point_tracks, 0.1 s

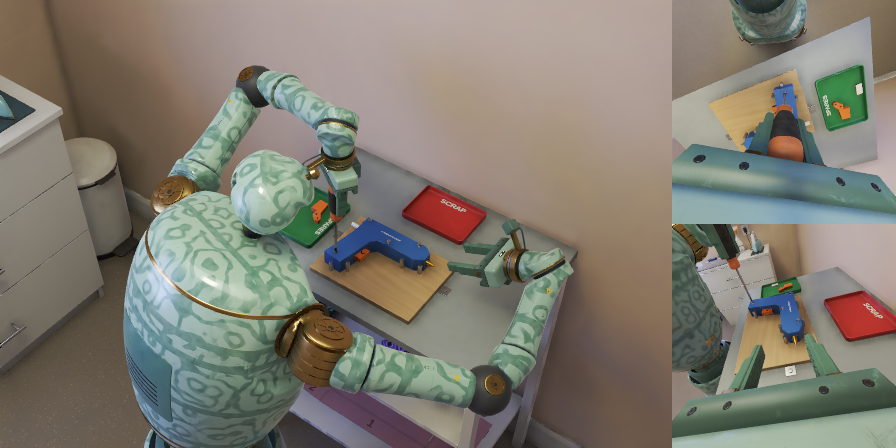R 268 71 1914, -73 -9 67, 59 -56 58, 56. L 4 -41 1915, 0 71 70, -33 -66 67, 29. Base. Camera 1514, 0 -71 -70
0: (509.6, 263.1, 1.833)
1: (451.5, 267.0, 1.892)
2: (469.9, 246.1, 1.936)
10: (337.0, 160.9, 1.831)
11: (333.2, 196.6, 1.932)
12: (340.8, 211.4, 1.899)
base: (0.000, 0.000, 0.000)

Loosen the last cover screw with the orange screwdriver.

0: (509.8, 263.1, 1.834)
1: (451.7, 267.0, 1.892)
2: (470.1, 246.1, 1.936)
10: (336.4, 162.2, 1.835)
11: (332.8, 202.6, 1.925)
12: (339.8, 206.9, 1.915)
